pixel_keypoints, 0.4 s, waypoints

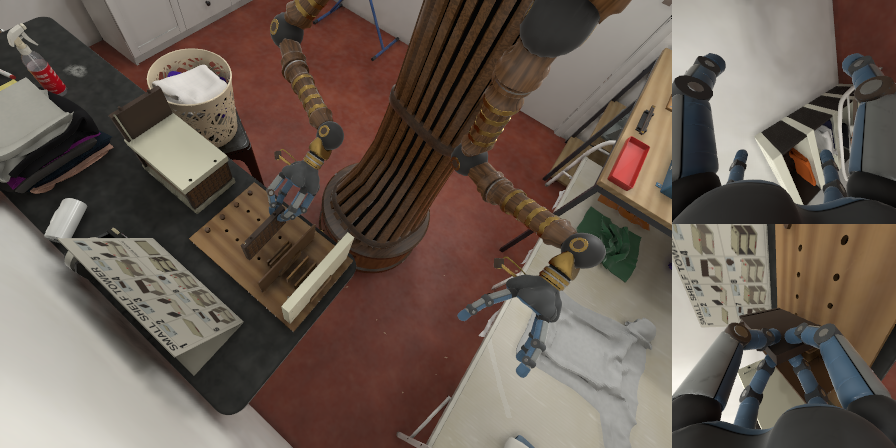R -177 -33 1022, -57 80 18, 74 40 54, 19, tips 0 -20 177, 18 -2 177, -3 19 177, -20 3 177. L 390 276 809, -62 76 20, -11 -33 94, 195, tips 0 110 179, 110 0 179, 0 -110 179, -110 0 179. Base. Camera 1803, 10 -43 -90

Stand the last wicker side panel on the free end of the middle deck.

R443392466418439470425444463t500513493i484507491m506480488r519492489 L692612500635627500684713499m500500500
